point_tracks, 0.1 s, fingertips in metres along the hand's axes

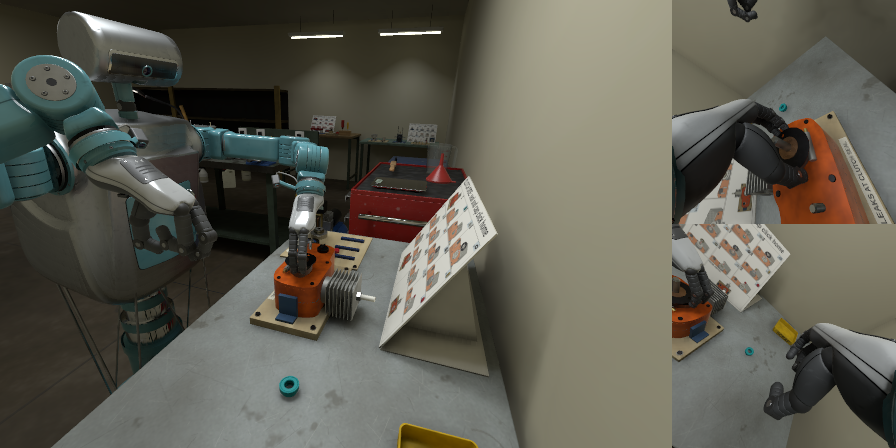R -213 47 400, -3 93 37, 95 14 -27, 28, tips 16 17 107, 16 76 108, 6 44 75. L -76 75 649, -3 93 36, 0 -36 93, 64, tips 15 -7 124, 24 -87 125, 6 -86 126. Base. Camera 430, 3 -93 -37
0: (158.7, 168.6, 0.356)
1: (161.3, 255.0, 0.406)
2: (190.1, 261.0, 0.393)
3 thumb: (0.016, 0.017, 0.107)
4 index: (0.016, 0.076, 0.108)
5 middle: (0.006, 0.044, 0.075)
10: (299.4, 204.8, 0.605)
11: (302.1, 248.9, 0.688)
12: (297.7, 267.2, 0.609)
13 thumb: (0.015, -0.007, 0.124)
14 index: (0.024, -0.087, 0.125)
15 middle: (0.006, -0.086, 0.126)
base: (0.000, 0.000, 0.000)

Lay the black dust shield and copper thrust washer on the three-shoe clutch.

0: (158.5, 168.4, 0.355)
1: (161.1, 254.9, 0.406)
2: (189.9, 260.8, 0.393)
5 middle: (0.006, 0.043, 0.075)
10: (299.2, 199.7, 0.601)
11: (301.9, 244.9, 0.683)
12: (297.5, 262.5, 0.605)
14 index: (0.024, -0.086, 0.125)
15 middle: (0.006, -0.085, 0.125)
